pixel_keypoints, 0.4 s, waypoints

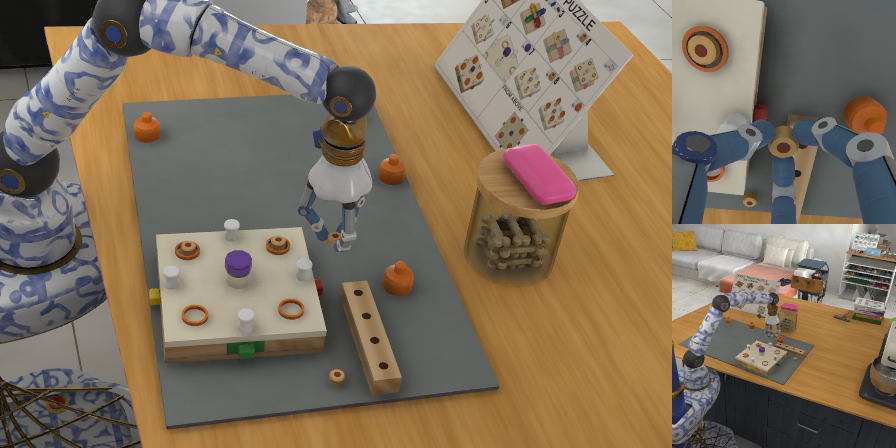R -1 15 1595, -7 76 64, 98 17 -8, 19, tips 0 -17 147, 14 8 147, -17 9 147. Base. Camera 1152, 9 -76 -64

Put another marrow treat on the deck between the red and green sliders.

R468478458455571459472576460t500504499i496498499m503498499
